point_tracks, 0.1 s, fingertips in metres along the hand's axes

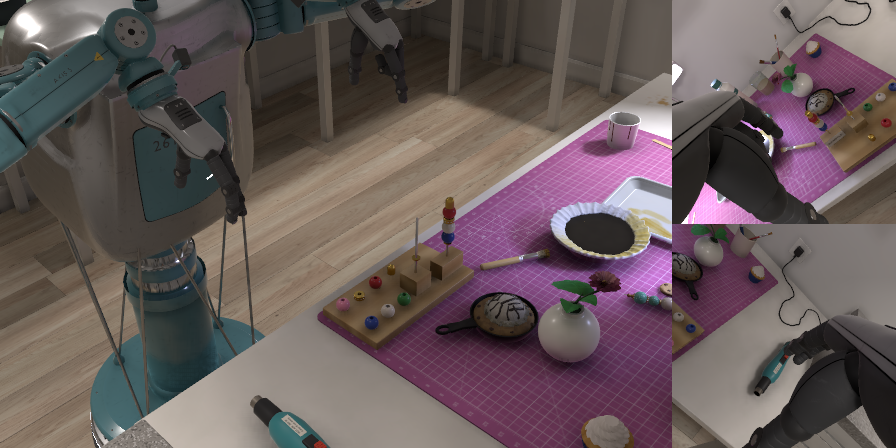R -172 -39 1029, 4 82 57, 74 36 -56, 96, tips 15 -12 123, 21 106 124, 4 106 125. L 69 -224 1249, 4 82 57, -72 -38 59, 63, tips 15 7 124, 16 -99 125, 6 -43 74. Camera 828, -4 -82 -57
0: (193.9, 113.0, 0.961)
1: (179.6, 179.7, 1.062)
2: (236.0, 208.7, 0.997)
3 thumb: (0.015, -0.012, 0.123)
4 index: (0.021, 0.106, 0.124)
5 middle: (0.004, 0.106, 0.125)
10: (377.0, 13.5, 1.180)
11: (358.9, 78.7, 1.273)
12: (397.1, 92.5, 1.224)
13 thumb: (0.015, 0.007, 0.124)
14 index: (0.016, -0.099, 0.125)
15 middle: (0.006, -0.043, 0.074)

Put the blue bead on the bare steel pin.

0: (194.0, 113.1, 0.961)
1: (179.7, 179.7, 1.062)
2: (236.1, 208.7, 0.997)
10: (393.2, 32.1, 1.168)
11: (379.3, 97.1, 1.259)
12: (407.0, 110.6, 1.215)
13 thumb: (0.015, -0.004, 0.123)
14 index: (0.015, -0.085, 0.117)
